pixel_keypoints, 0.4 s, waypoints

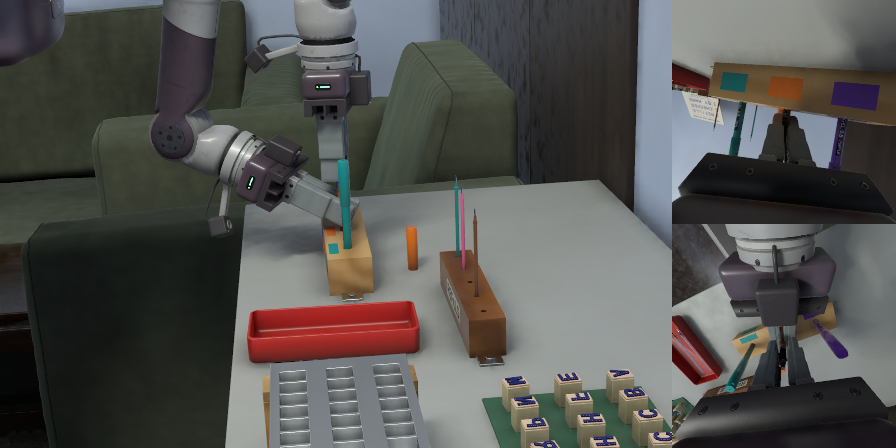R -1 -65 1327, 6 95 30, 15 -31 94, 15. L 10 -16 1338, 89 44 -14, 29 -30 91, 9. Base. Camera 466, -6 -95 -31

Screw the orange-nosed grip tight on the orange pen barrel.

R498269492502424494505414491 L420414499510476496505483502 B500500500
